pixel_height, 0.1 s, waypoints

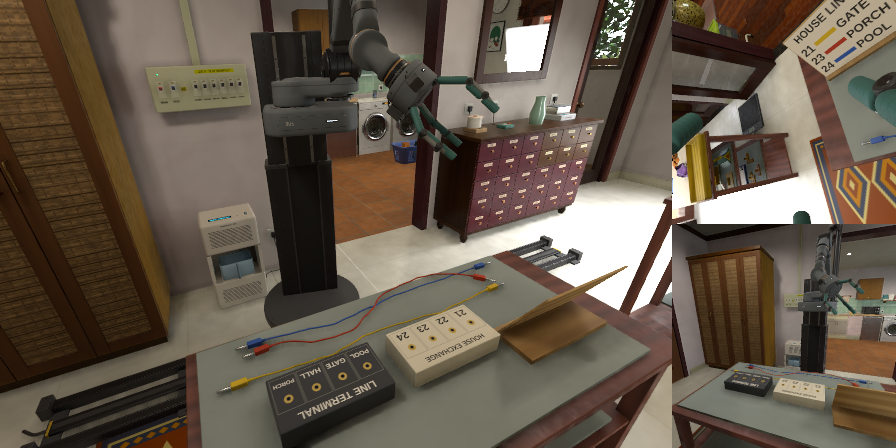R 284 153 705, 72 61 -33, -64 39 -66, 128. Base. Camera 521, -2 44 90, 100 4 0

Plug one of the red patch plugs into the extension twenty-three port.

R466158322501500500500 B500500500
